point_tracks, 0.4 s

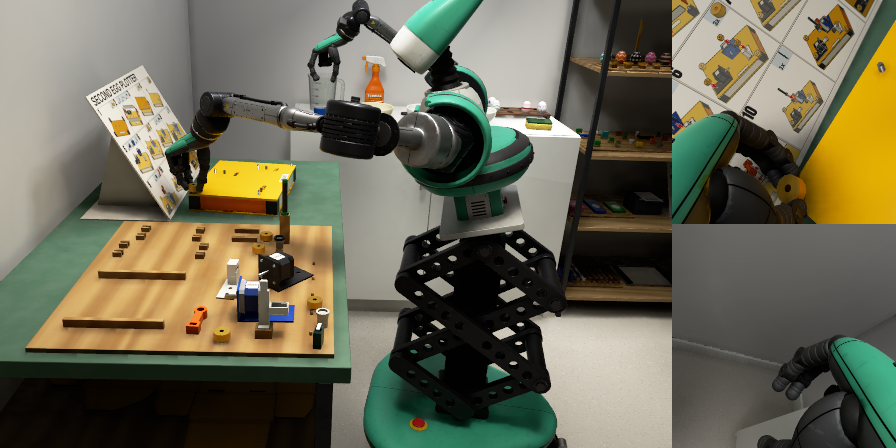R -35 -449 1946, -3 92 38, -92 -17 34, 40, tips 15 19 125, 23 74 126, 6 74 125, -10 40 66, -22 39 60. L -317 -87 1411, -3 93 37, 84 23 -50, 16, tips 16 -30 124, 23 -62 125, 6 -60 125, -10 -43 56, -22 -42 51. Base. Camera 1378, 3 -92 -38
0: (324.5, 35.4, 1.900)
1: (332.6, 77.0, 1.935)
2: (314.7, 75.2, 1.956)
3: (0.015, 0.019, 0.125)
4: (0.023, 0.074, 0.126)
5: (0.006, 0.074, 0.125)
6: (-0.010, 0.040, 0.066)
7: (-0.022, 0.039, 0.060)
10: (189.2, 130.5, 1.367)
11: (198.1, 185.3, 1.402)
12: (186.3, 182.0, 1.420)
13: (0.016, -0.030, 0.124)
14: (0.023, -0.062, 0.125)
15: (0.006, -0.060, 0.125)
16: (-0.010, -0.043, 0.056)
17: (-0.022, -0.042, 0.051)
base: (0.000, 0.000, 0.000)

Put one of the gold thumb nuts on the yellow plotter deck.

0: (324.4, 35.7, 1.900)
1: (332.5, 77.3, 1.936)
2: (314.6, 75.4, 1.957)
3: (0.015, 0.020, 0.125)
6: (-0.011, 0.040, 0.066)
7: (-0.021, 0.039, 0.060)
10: (188.5, 130.8, 1.366)
11: (190.8, 185.4, 1.401)
12: (191.4, 182.2, 1.421)
13: (0.017, -0.048, 0.119)
14: (0.022, -0.052, 0.122)
15: (0.006, -0.054, 0.122)
